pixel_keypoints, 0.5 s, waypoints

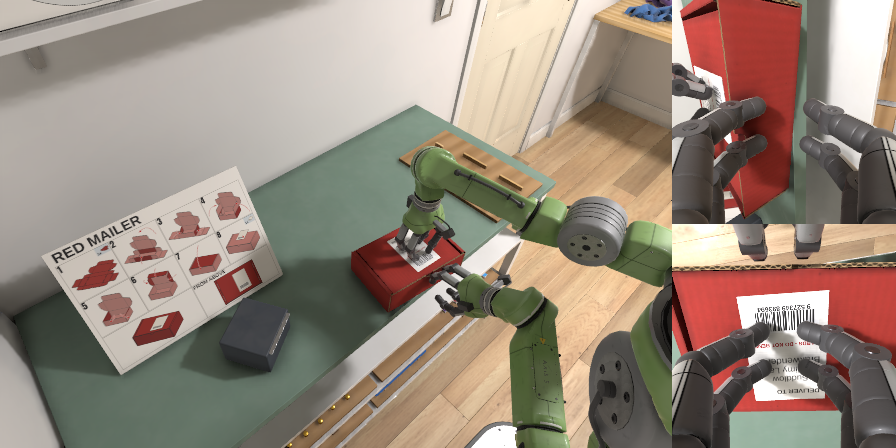R 200 58 1060, 1 69 72, -83 41 -37, 22, tips 19 -19 147, 18 19 147, -18 20 147, -18 -19 147. L 255 150 1039, -44 -6 90, 35 91 23, 30, tips 18 23 147, 18 -23 147, -18 -23 146, -18 23 147. Base. Camera 1703, 0 -68 -73

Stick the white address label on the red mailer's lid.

R595490481596536483581550480t500500499i500500500m500503502r500497501 L641607500t500500500i500500500m500500501r500500500 B500500500
